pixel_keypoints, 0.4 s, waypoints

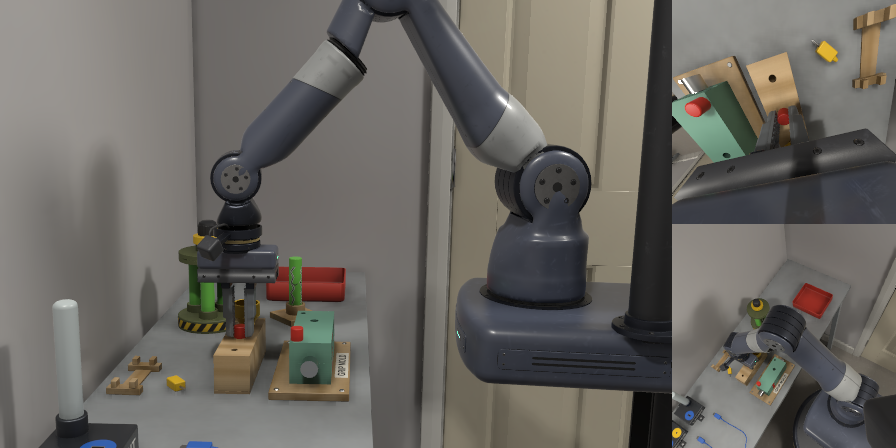R -141 152 1034, 0 98 18, -100 -1 3, 16. Base. Camera 402, 1 -99 -17

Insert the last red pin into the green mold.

R405466493413587493400587493 B500500500
